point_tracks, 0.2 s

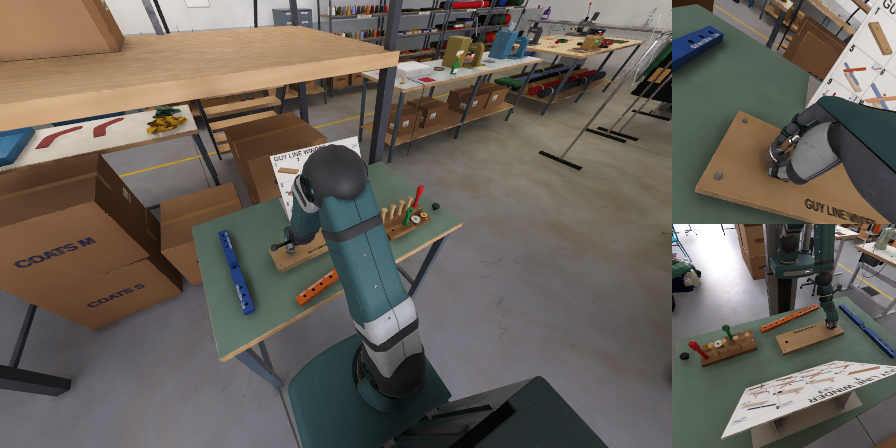R -181 96 878, -16 72 68, -31 -69 65, 13, tips 10 27 125, 19 65 125, 7 44 70. Base. Head -25 47. Camera 753, 0 -69 -73
0: (289.5, 225.8, 0.796)
1: (289.5, 250.7, 0.867)
2: (288.1, 244.3, 0.889)
3: (0.010, 0.027, 0.125)
4: (0.019, 0.065, 0.125)
5: (0.007, 0.044, 0.070)
base: (0.000, 0.000, 0.000)
head: (-0.445, 0.815)

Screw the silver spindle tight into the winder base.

0: (289.5, 225.8, 0.796)
1: (289.3, 249.5, 0.871)
2: (288.4, 245.6, 0.884)
3: (0.014, 0.027, 0.124)
4: (0.014, 0.067, 0.125)
head: (-0.442, 0.815)
